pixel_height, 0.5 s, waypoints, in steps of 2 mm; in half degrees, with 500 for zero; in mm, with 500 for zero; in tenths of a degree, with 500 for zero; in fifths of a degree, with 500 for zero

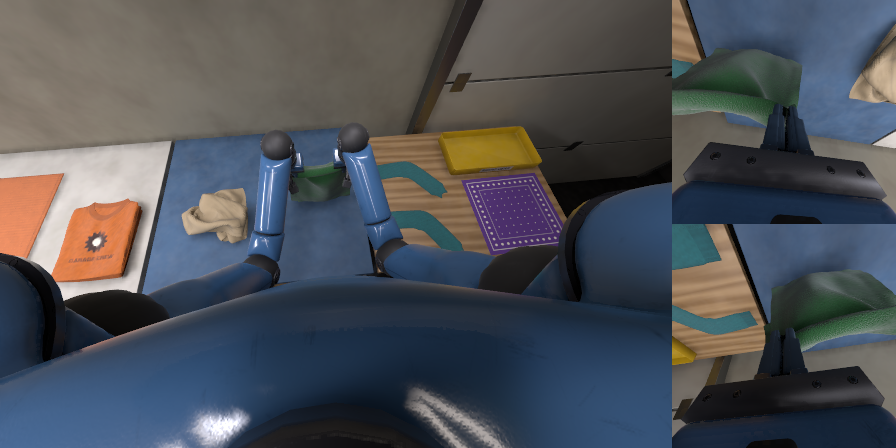R 35 640 479, -3 95 32, -99 0 -11, 7. L -149 641 458, -3 95 32, -99 0 -11, 8. Base. Head -6 67. Camera 1735, 0 92 39, 100 0 0

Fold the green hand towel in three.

R344146566494500499497 L289151566493500499497 B500500500
